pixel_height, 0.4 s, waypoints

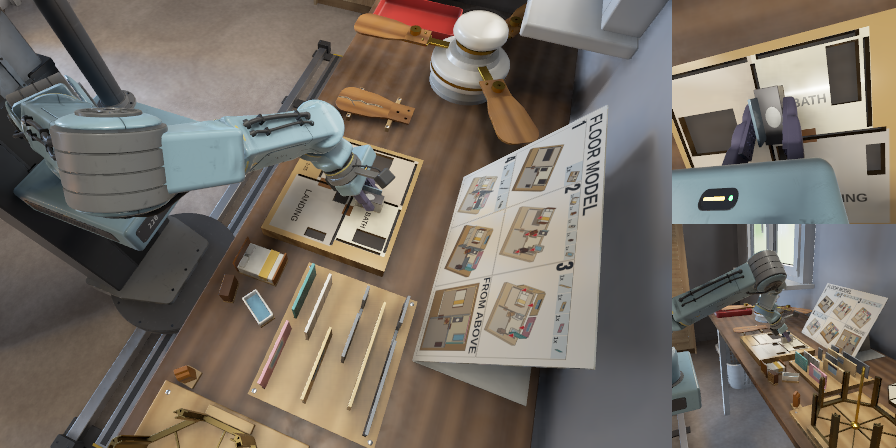R 67 635 413, 53 82 -21, -37 0 -93, 28. Base. Camera 688, 0 87 50, 100 0 0

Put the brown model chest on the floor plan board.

R368202056 B500500500
